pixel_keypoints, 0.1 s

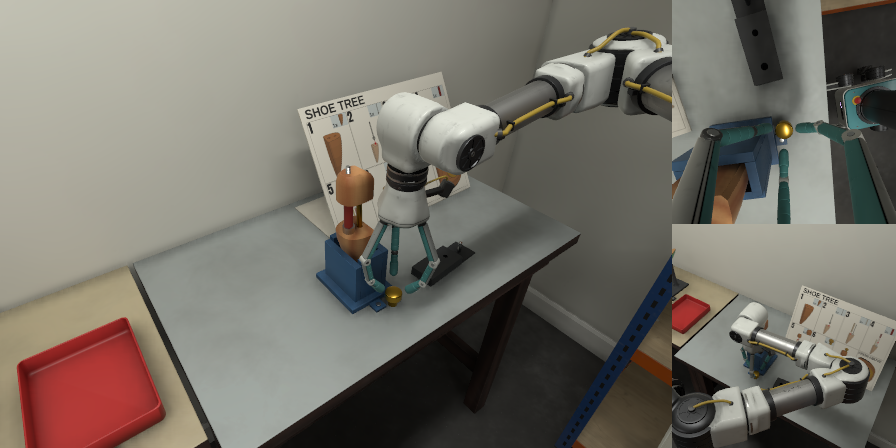R 104 101 740, 0 81 59, -5 59 -80, 41, tips 0 -27 199, 23 14 199, -24 13 199. Base. Camera 577, -1 -81 -59

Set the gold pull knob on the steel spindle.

R562513512555572513557611508t500501500i500500500m500500500 B500500500
